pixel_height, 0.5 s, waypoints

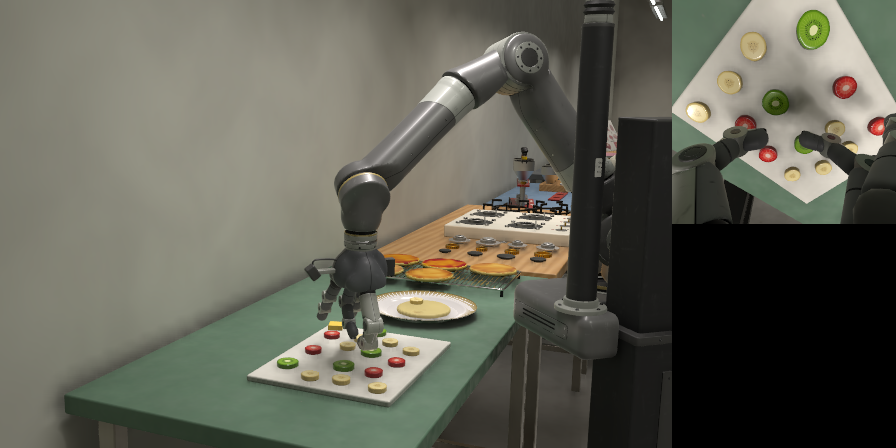R 44 454 1370, -1 100 4, -31 -4 95, 37, tips 0 -31 158, 30 125 157, 0 29 160, -30 125 157. Base. Camera 510, 0 17 99, 100 -1 0

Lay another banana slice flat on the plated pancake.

R341361045499501499499t500500500i500499501m500500500r500499501 B500500500
